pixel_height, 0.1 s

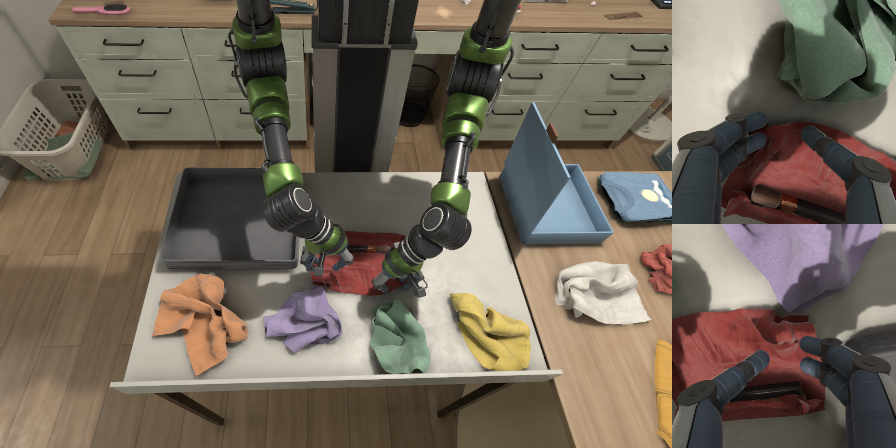R 4 812 421, 2 100 0, -99 2 10, 29, tips 0 -23 145, 12 23 146, -12 23 146. L 169 836 384, 2 100 1, -95 3 -30, 33, tips 0 26 146, 12 -25 147, -12 -25 147. Base. Camera 868, 3 83 55, 100 -3 0

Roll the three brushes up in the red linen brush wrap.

R323272043500505502498t500502500i500498500m500498500 L395283031499496501501t500499500i500500500m500500500 B500500500
